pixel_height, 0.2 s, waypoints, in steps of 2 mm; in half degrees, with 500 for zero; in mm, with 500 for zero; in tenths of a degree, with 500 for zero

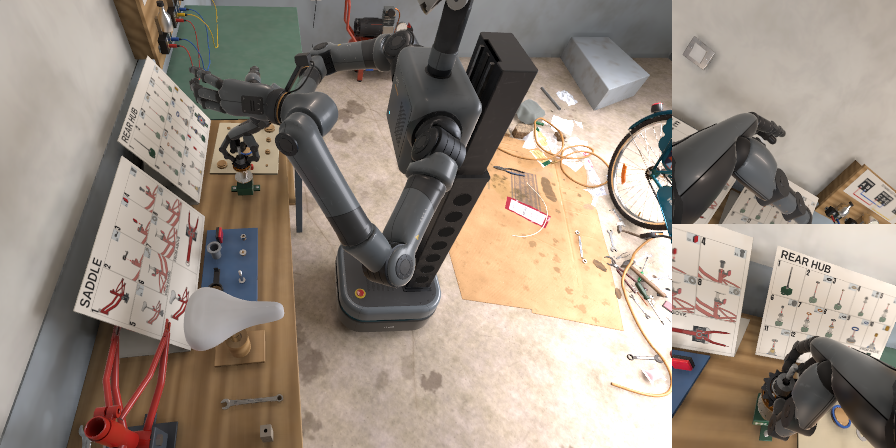R -236 827 865, -1 94 -33, -98 5 19, 23, tips 17 19 108, 26 72 109, 6 44 67, -13 42 60. L -190 433 696, -44 16 88, 90 8 44, 96, tips 17 13 122, 29 -106 123, 6 -107 125, -18 -107 121. Base. Camera 1754, 5 79 61, 100 -7 0

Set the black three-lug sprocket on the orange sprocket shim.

R240159465500498500497t500501500i500496498m500500500r500500501 L225073661 B500500500
